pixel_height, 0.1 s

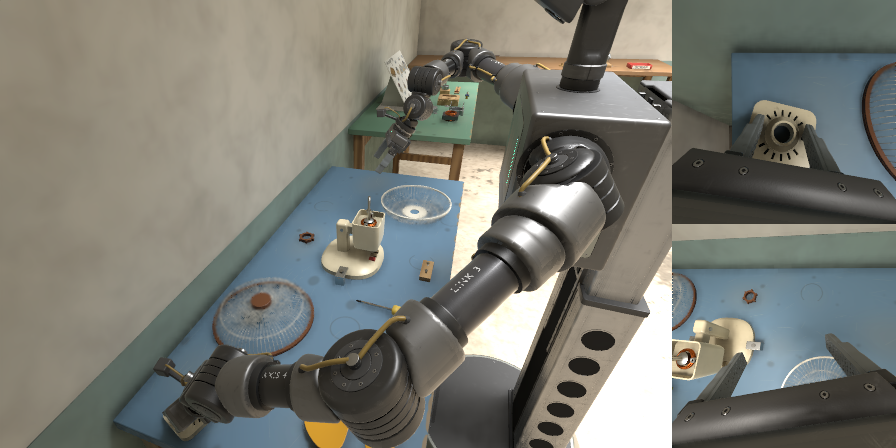R 125 494 1126, -55 84 3, 5 0 100, 110. L -320 699 423, -49 78 38, 61 0 80, 53. Base. Camera 728, -2 55 84, 100 3 0

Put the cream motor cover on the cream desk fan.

L189402029500500500468 B500500500
